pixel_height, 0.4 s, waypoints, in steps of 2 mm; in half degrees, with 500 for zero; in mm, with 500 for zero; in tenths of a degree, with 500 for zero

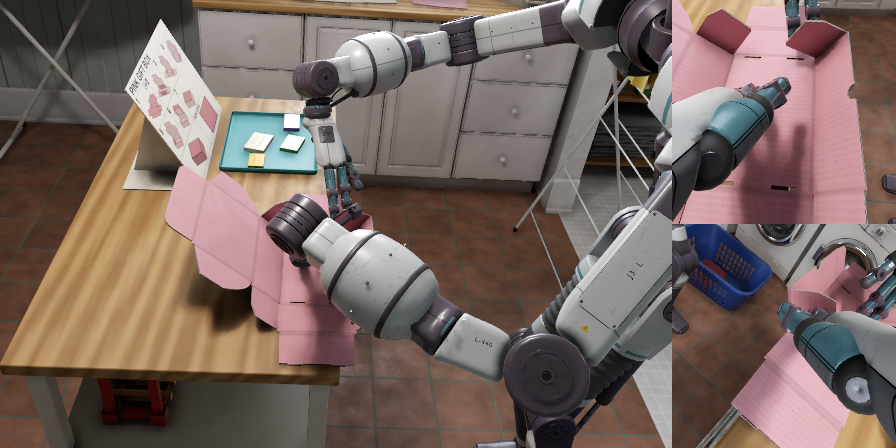R 32 886 1305, -3 99 14, 24 15 -96, 35, tips 73 128 92, 38 177 119, 6 190 125. L 54 892 948, 47 87 -12, 38 -32 -87, 35, tips 73 -128 91, 37 -177 119, 6 -189 126. Base. Camera 1772, 4 61 79, 100 -6 0

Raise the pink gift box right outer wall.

R335171439484525498501t499500500i500500500m500500500 L338294436493501494485t500499500i500500499m494512511 B500500500
